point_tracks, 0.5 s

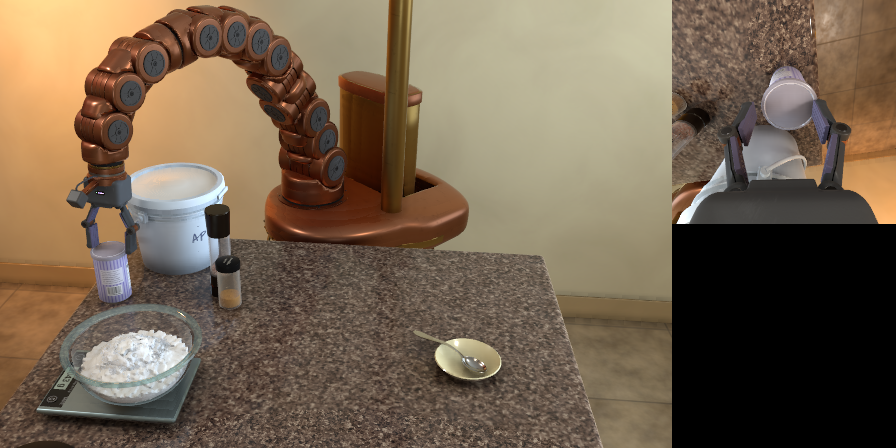R -419 38 1361, -5 93 37, -97 -13 21, 66. Camera 770, 1 -89 -46
0: (106.6, 182.1, 1.317)
1: (131.8, 246.4, 1.352)
2: (90.2, 239.9, 1.370)

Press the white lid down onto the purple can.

0: (105.6, 180.6, 1.316)
1: (131.3, 244.9, 1.351)
2: (89.8, 238.8, 1.369)
